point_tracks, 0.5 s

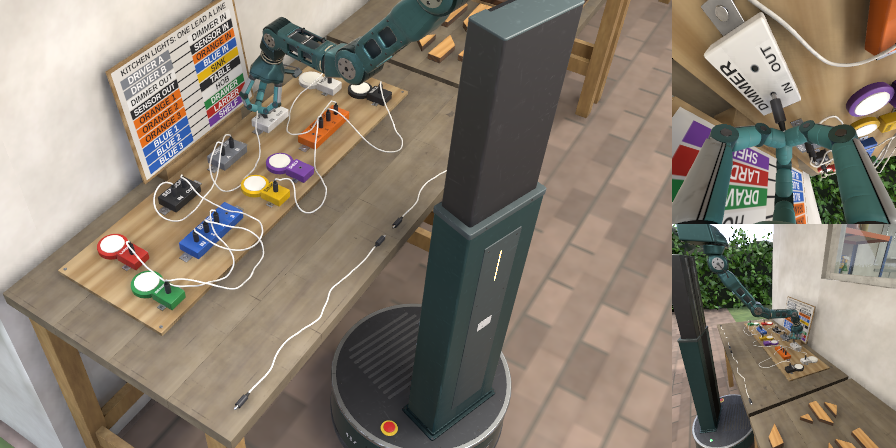R -212 -300 2078, -29 87 41, 5 44 -90, 0, tips 0 -5 136, 7 4 137, -7 4 137. Base. Camera 1346, 1 -70 -71
0: (267.3, 67.9, 2.029)
1: (255.8, 109.4, 2.087)
2: (255.5, 111.7, 2.069)
3: (0.000, -0.005, 0.136)
4: (0.007, 0.004, 0.137)
5: (-0.007, 0.004, 0.137)
base: (0.000, 0.000, 0.000)

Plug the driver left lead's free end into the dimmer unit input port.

0: (261.2, 69.1, 2.012)
1: (260.5, 103.9, 2.108)
2: (259.3, 114.0, 2.070)
3: (0.000, 0.018, 0.112)
4: (-0.023, -0.013, 0.099)
5: (0.024, -0.014, 0.098)
